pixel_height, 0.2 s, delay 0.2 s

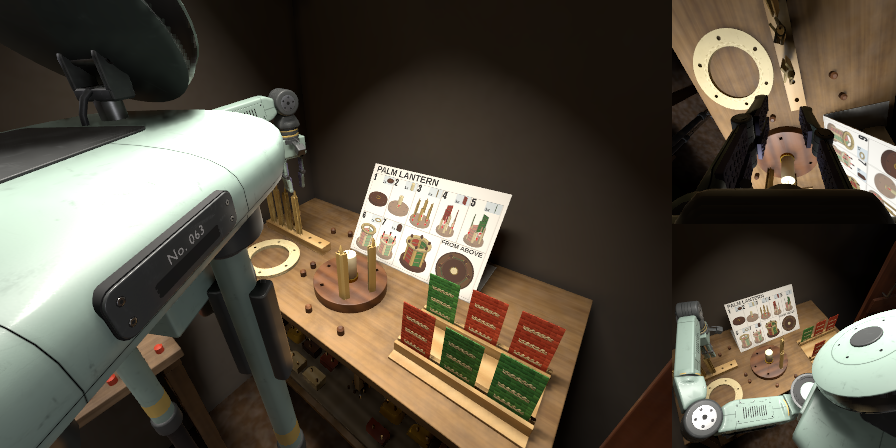R -158 388 902, 0 100 -1, 84 1 55, 34. Base. Camera 631, -3 52 85, 100 7 0

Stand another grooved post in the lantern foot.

R291182230501471500500 B500500500
